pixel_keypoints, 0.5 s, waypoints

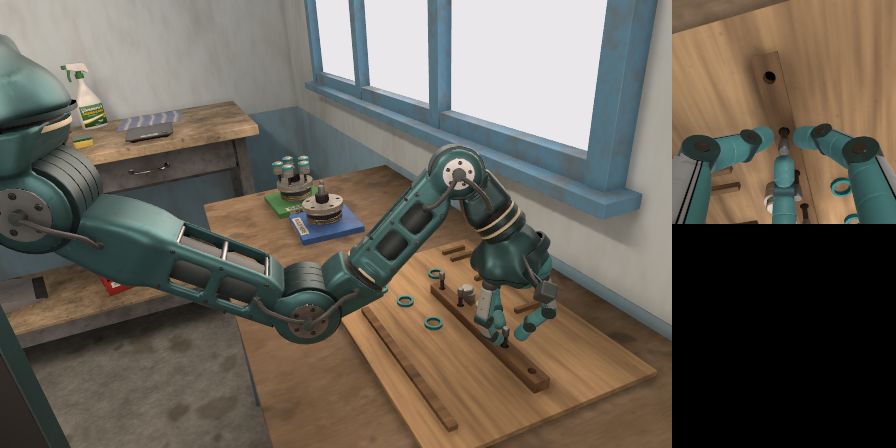R 239 147 665, 10 90 43, -91 -9 40, 21, tips 0 -19 152, 16 9 153, -16 9 152. Base. Camera 498, -10 -90 -43

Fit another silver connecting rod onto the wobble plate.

R672543500677655505658651495t500508500i491495499m507496500 B500500500
